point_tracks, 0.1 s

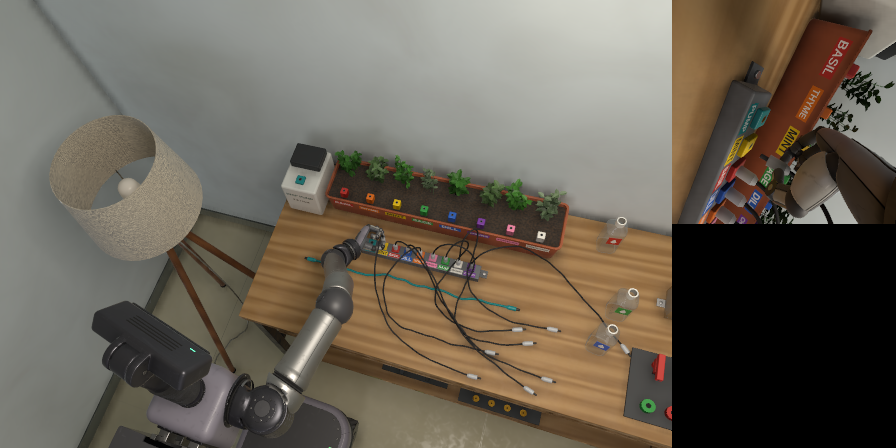R 153 47 1739, 95 12 28, -2 -89 45, 2, tips 15 28 90, 15 48 91, 6 38 52, -8 37 47. Base. Camera 2460, -15 -44 -89
0: (347.8, 233.7, 1.705)
1: (385.2, 241.5, 1.734)
2: (384.8, 234.9, 1.744)
3: (0.015, 0.028, 0.090)
4: (0.015, 0.048, 0.091)
5: (0.006, 0.038, 0.052)
6: (-0.008, 0.037, 0.047)
base: (0.000, 0.000, 0.000)

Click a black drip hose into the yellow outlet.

0: (347.7, 233.7, 1.706)
1: (385.1, 241.2, 1.734)
2: (384.7, 235.3, 1.743)
3: (0.015, 0.034, 0.087)
4: (0.016, 0.042, 0.088)
6: (-0.008, 0.036, 0.047)
